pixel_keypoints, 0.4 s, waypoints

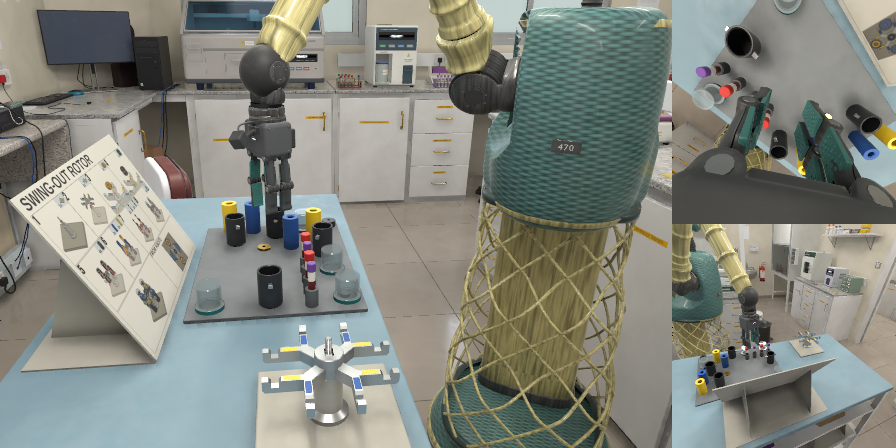R -122 -47 943, 0 93 37, -60 -29 75, 42. Camera 475, 1 -93 -37

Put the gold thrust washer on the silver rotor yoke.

R423389635430478630422464630
